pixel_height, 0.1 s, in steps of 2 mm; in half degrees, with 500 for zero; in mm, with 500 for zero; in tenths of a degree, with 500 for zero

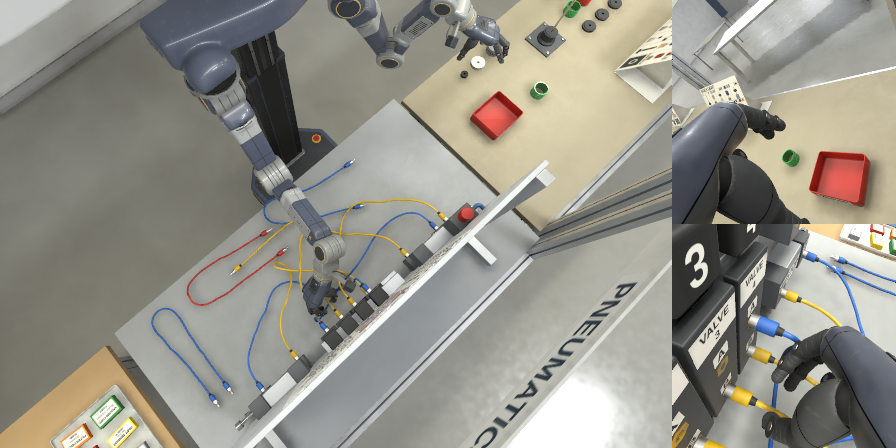R -22 1231 49, 32 92 -23, -73 8 -68, 28, tips 15 25 124, 24 68 125, 6 68 125, -10 41 66, -22 39 59. L 427 1020 755, 21 98 -3, -96 21 17, 96, tips 15 12 123, 24 -106 124, 6 -106 125, -10 -40 66, -21 -39 60. Base. Camera 2173, 0 97 24, 100 0 0

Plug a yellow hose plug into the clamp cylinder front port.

R318298486499490503501t500500500i500500500m500500500r500499500l501500501 L480056576500500500500 B500500500
